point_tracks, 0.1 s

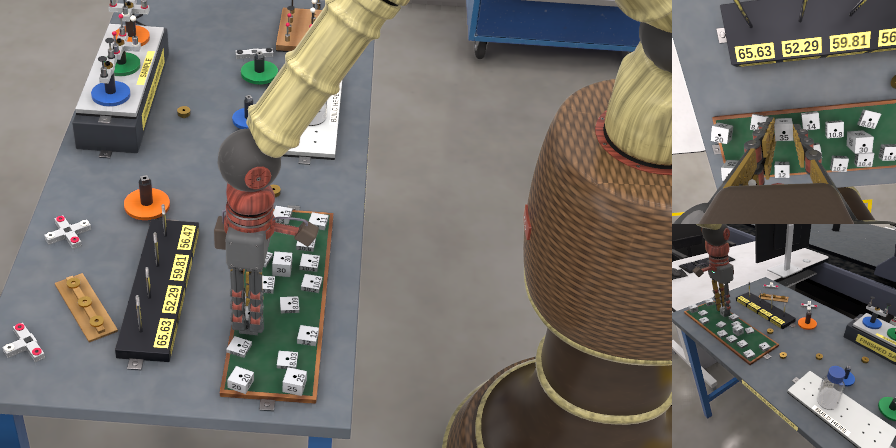R -125 126 1635, -5 75 66, 11 -65 75, 27. Camera 1231, 4 -75 -66
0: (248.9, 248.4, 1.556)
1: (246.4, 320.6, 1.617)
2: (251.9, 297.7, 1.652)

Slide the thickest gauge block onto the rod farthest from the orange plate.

0: (242.3, 238.3, 1.542)
1: (240.6, 309.3, 1.606)
2: (245.2, 290.9, 1.635)
